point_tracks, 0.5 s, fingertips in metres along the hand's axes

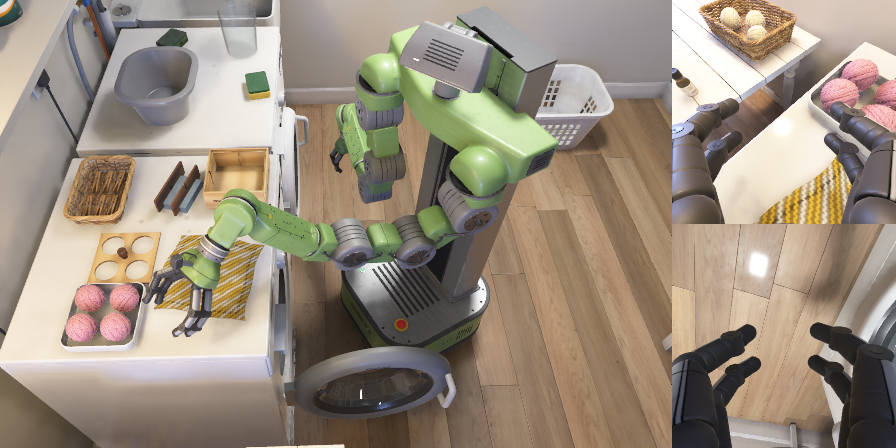R 42 -230 2058, -1 58 81, -94 26 -20, 50, tips 18 -33 146, 18 33 147, -18 33 147, -18 -33 146. L -338 182 1077, -57 81 10, -71 -56 42, 86, tips 18 51 146, 18 -51 146, -18 -51 147, -18 52 147. Base. Camera 1914, 0 -61 -79
0: (346.8, 141.3, 1.961)
1: (354.4, 161.2, 2.066)
2: (337.3, 165.6, 2.051)
3 thumb: (0.018, -0.033, 0.146)
4 index: (0.018, 0.033, 0.147)
5 middle: (-0.018, 0.033, 0.147)
6 ring: (-0.018, -0.033, 0.146)
10: (200.4, 265.3, 1.065)
11: (152.8, 297.0, 1.100)
12: (183.4, 330.0, 1.055)
13 thumb: (0.018, 0.051, 0.146)
14 index: (0.018, -0.051, 0.146)
15 middle: (-0.018, -0.051, 0.147)
16 ring: (-0.018, 0.052, 0.147)
base: (0.000, 0.000, 0.000)

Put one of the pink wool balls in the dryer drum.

0: (346.9, 141.3, 1.962)
1: (354.5, 161.2, 2.066)
2: (337.3, 165.6, 2.052)
3 thumb: (0.018, -0.034, 0.146)
6 ring: (-0.018, -0.034, 0.147)
10: (200.9, 264.5, 1.065)
11: (153.1, 296.1, 1.099)
12: (183.8, 329.2, 1.054)
16 ring: (-0.018, 0.051, 0.147)
base: (0.051, -0.003, -0.146)
